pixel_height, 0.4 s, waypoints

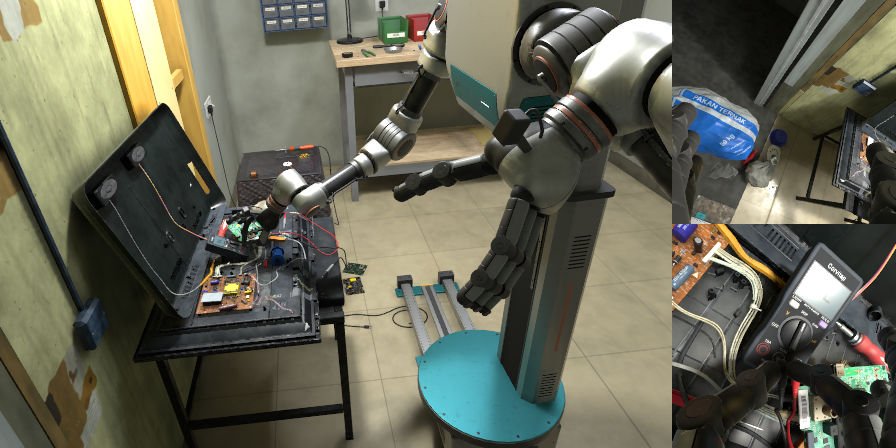R -318 744 1187, -66 75 3, -50 -47 72, 3, tips 0 -11 144, 23 78 145, 0 9 146, -23 78 145. L 90 267 406, -75 66 -6, -36 -33 87, 126, tips 0 76 145, 23 -74 147, 0 -74 147, -23 -74 147. Base. Camera 855, -3 51 86, 100 7 0

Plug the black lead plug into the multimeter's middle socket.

R245241103500501502497t500510496i500500500m500484492r500500500 L440238588 B500500500
